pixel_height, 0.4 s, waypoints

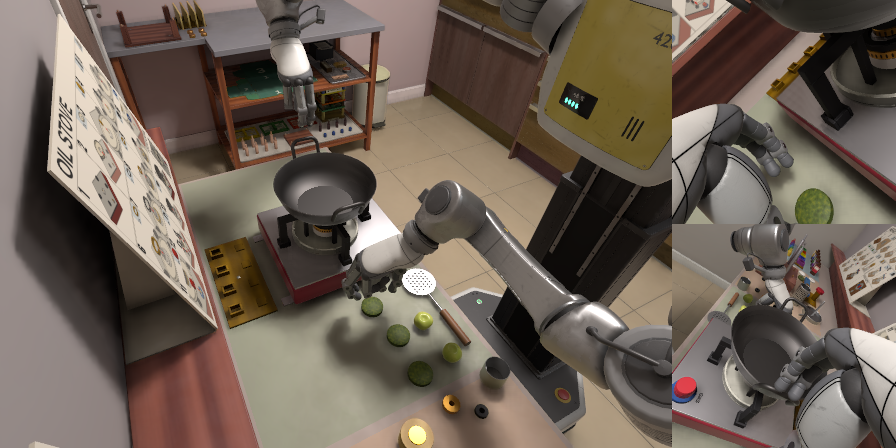R -69 431 797, 0 100 0, 26 0 -97, 55, tips 13 15 134, 26 86 135, 7 86 135, -11 43 71. L 82 631 475, 0 100 0, 98 0 19, 55, tips 13 -15 134, 26 -86 136, 7 -86 135, -11 -43 71. Base. Camera 699, 1 69 72, 100 -1 0

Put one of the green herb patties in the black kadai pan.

R301112268500500500501t500500500i500500500m500501500r500500500 L372303015501501499499t499500500i500501500r500500500 B500500500
